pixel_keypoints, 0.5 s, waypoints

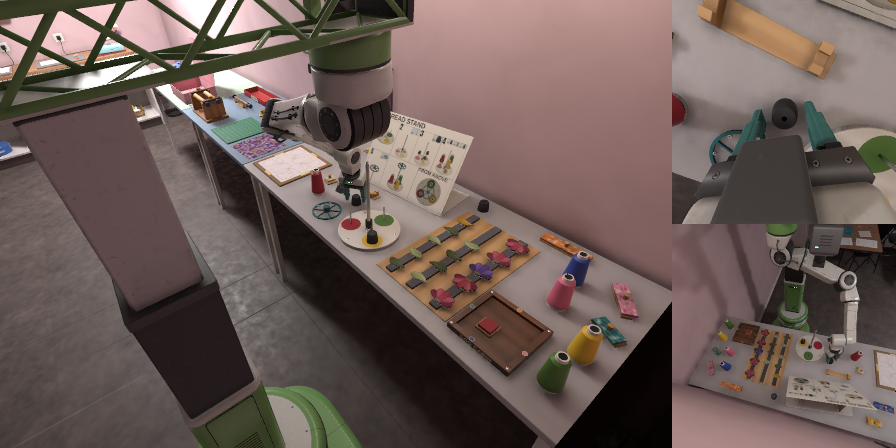R 78 -106 1462, 17 61 78, 93 16 -32, 57. Base. Camera 851, -8 -79 -61

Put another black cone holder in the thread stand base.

R515430505513460502525463508 B500500500
